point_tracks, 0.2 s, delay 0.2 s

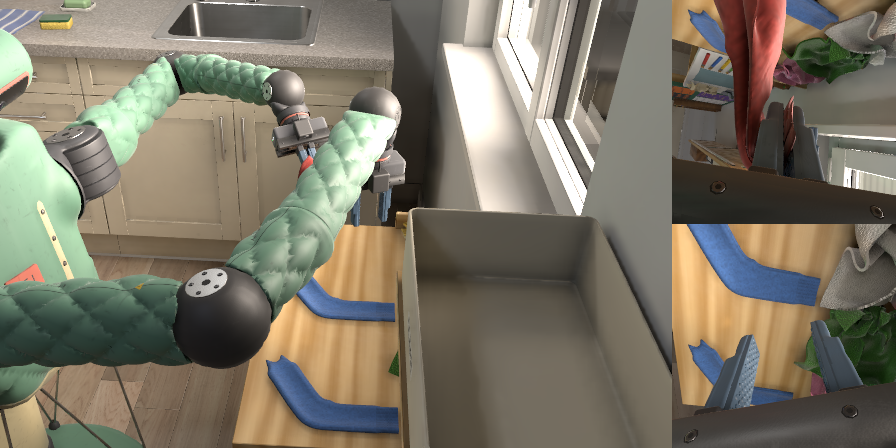R 61 -14 1280, -2 83 56, 95 -17 28, 44. L -40 -92 1396, 33 90 -28, 93 -26 26, 4. Camera 933, 3 -83 -56
0: (371.2, 158.3, 1.212)
1: (351.8, 218.1, 1.271)
2: (383.9, 212.4, 1.289)
10: (296.1, 126.2, 1.430)
11: (320.5, 175.8, 1.399)
12: (309.5, 178.7, 1.393)

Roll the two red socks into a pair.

0: (369.7, 159.1, 1.211)
1: (350.1, 219.0, 1.269)
2: (382.4, 213.4, 1.287)
10: (293.3, 118.8, 1.421)
11: (317.0, 168.7, 1.389)
12: (307.6, 171.2, 1.385)
